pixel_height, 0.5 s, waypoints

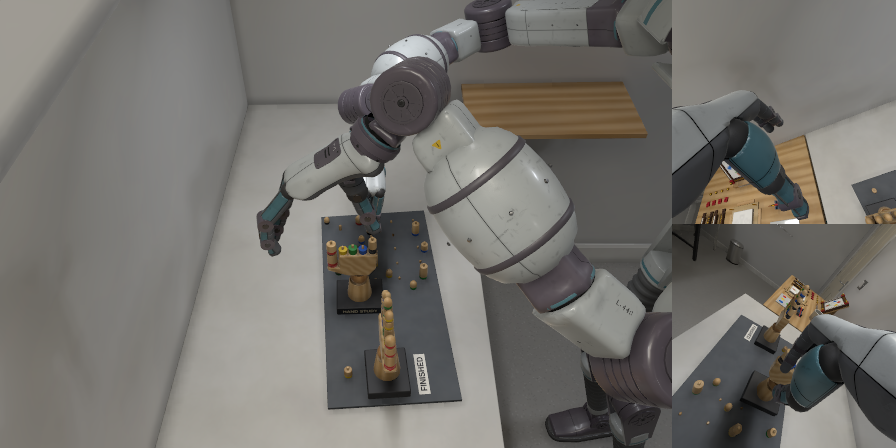R 29 1000 1051, -2 99 -11, -3 -11 -99, 11, tips 22 37 153, 23 80 155, 8 55 93. L -52 644 655, 0 100 0, 99 0 13, 119, tips 22 14 152, 30 -130 154, 6 -130 154. Base. Camera 1215, -4 69 72, 100 5 0

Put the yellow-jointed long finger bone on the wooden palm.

R373240088512501499499t500500500i500499500m500500500 L322230570500500500500 B500500500
